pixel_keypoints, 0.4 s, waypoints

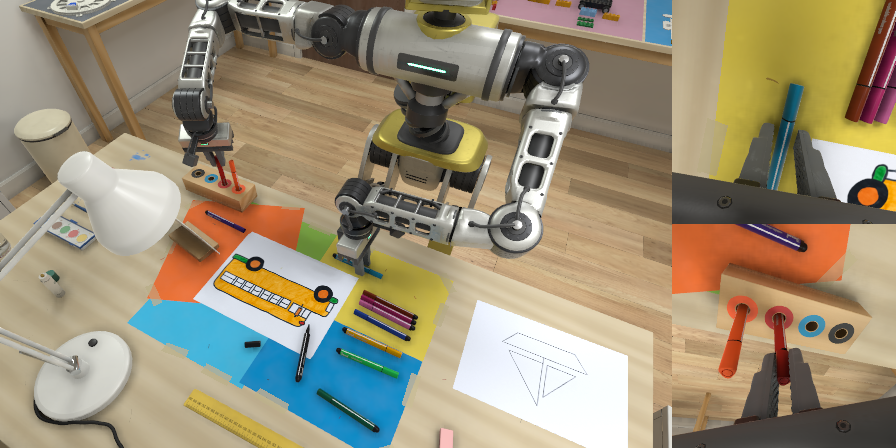R -295 -158 1005, -1 40 92, -100 5 -4, 12. L 61 95 926, 13 70 70, -48 66 -57, 21. Base. Camera 777, -1 -66 -75

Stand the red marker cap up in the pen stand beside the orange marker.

R368361500391404500373405500 L521507500523565506527556493
